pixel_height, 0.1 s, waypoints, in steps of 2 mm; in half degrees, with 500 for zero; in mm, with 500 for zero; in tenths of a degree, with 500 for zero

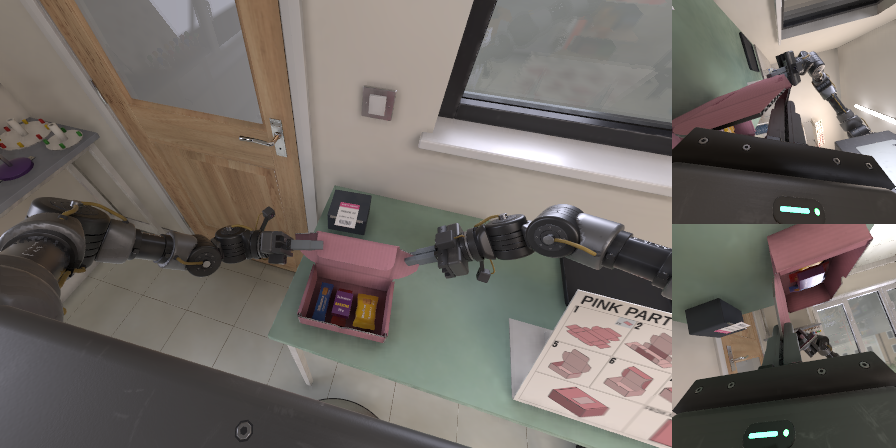R 176 595 348, -78 61 12, -23 -10 -97, 2. L -41 575 372, 99 -8 -7, -10 -90 -43, 2. Base. Camera 1621, 0 80 60, 100 0 0

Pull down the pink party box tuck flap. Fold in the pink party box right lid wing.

R410258512500500500498 L317241532438500515508 B500500499
